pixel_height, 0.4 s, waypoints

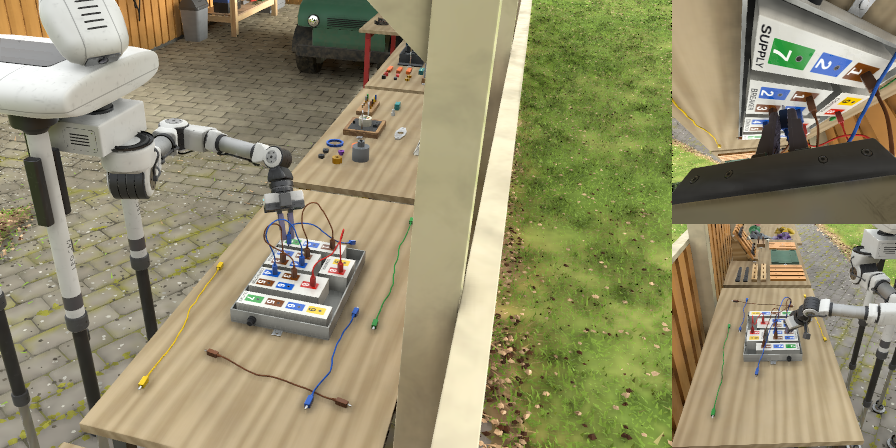R -117 920 1596, 16 80 -58, 97 -1 25, 12. Base. Camera 1026, 1 48 88, 100 -2 0

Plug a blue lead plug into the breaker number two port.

R287239092499501500488 B500500500
